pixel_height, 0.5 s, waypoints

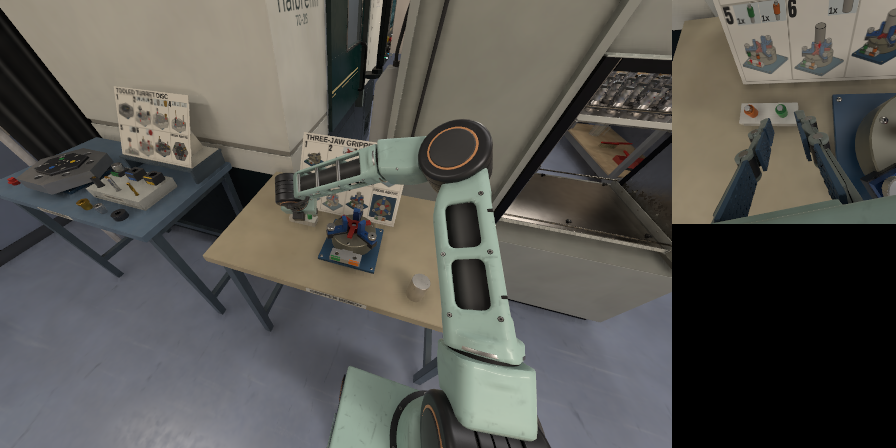R -102 560 587, 3 81 58, 100 0 -5, 33. Base. Head 17 47. Camera 659, 0 73 69, 100 0 0

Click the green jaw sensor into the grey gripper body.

R307212076500499500505
